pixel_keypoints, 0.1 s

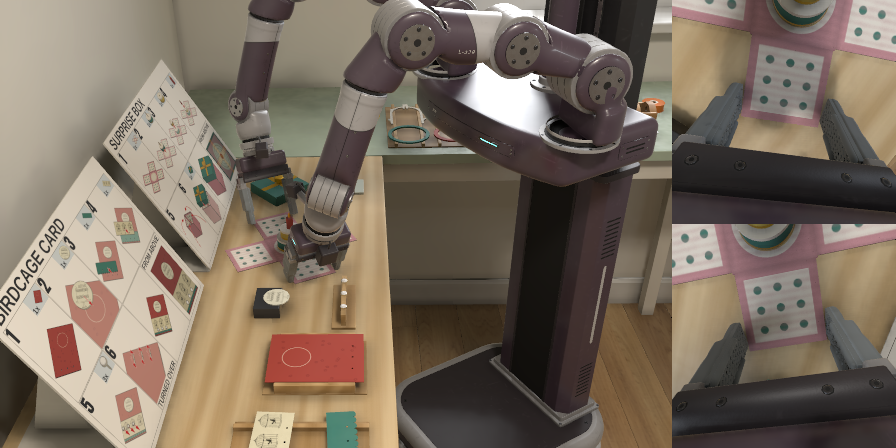R -131 -22 1529, 20 97 13, -91 23 -33, 80. L -43 78 1361, -15 56 81, 91 -24 33, 80. Base. Camera 1592, -3 -85 -52

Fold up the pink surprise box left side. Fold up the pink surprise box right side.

R423398500457476500413492501 L484510501498554501451575502 B500500500
